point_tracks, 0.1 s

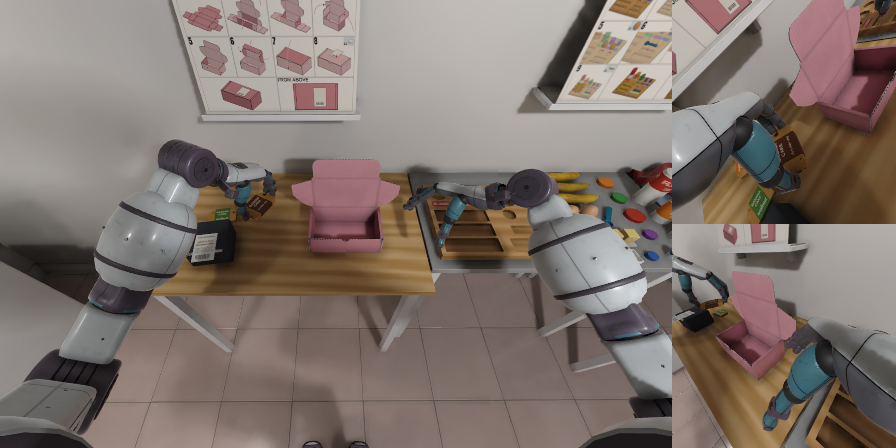R 242 -5 745, -52 69 50, -42 -72 56, 119, tips 21 -14 151, 30 127 154, 6 129 155. L -225 -61 780, -2 60 80, -49 69 -53, 88, tips 21 -5 153, 30 -113 155, 5 -114 154. Base. Head 0 52. Camera 718, 0 -62 -79
0: (455.9, 188.1, 0.685)
1: (439.2, 240.2, 0.706)
2: (408.9, 203.9, 0.783)
3: (0.021, -0.014, 0.151)
4: (0.030, 0.127, 0.154)
5: (0.006, 0.129, 0.155)
10: (246.6, 170.3, 0.683)
11: (244.3, 214.4, 0.751)
12: (268.4, 189.9, 0.808)
13: (0.021, -0.005, 0.153)
14: (0.030, -0.113, 0.155)
15: (0.005, -0.114, 0.154)
base: (0.000, 0.000, 0.000)
head: (0.000, 0.907)

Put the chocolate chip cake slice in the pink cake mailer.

0: (455.8, 188.1, 0.685)
1: (439.2, 240.2, 0.706)
2: (408.9, 203.9, 0.783)
3: (0.021, -0.014, 0.152)
4: (0.030, 0.130, 0.154)
5: (0.006, 0.130, 0.155)
10: (248.1, 180.8, 0.658)
11: (245.7, 222.3, 0.732)
12: (271.4, 202.5, 0.776)
13: (0.022, -0.020, 0.154)
14: (0.030, -0.105, 0.155)
15: (0.005, -0.109, 0.154)
head: (-0.002, 0.908)
